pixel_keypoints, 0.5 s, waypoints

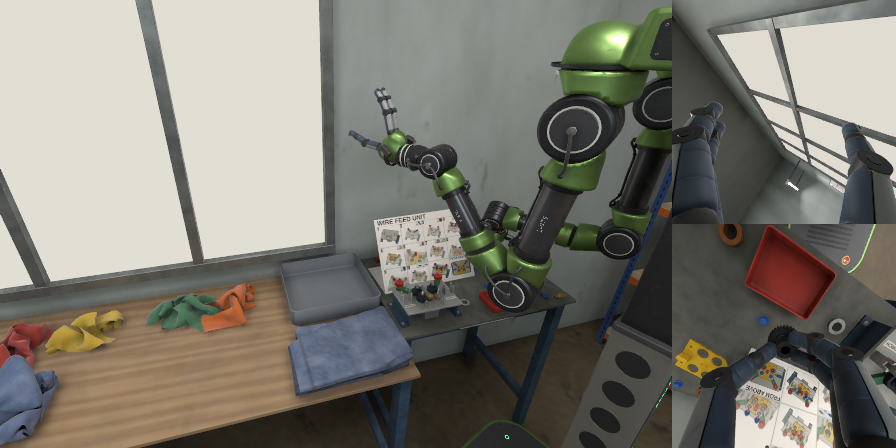R 599 142 1404, 1 89 45, -64 35 -69, 13, tips 0 -16 145, 12 14 146, -12 14 146. L 82 -291 974, -59 -79 19, -45 52 73, 126, tips 0 75 145, 12 -74 147, -12 -74 147. Base. Camera 924, -1 -89 -45

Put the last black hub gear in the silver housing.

R621521433617564431614567437t500509497i500492497m500492497 L557387499i500500500m500500500 B500500500
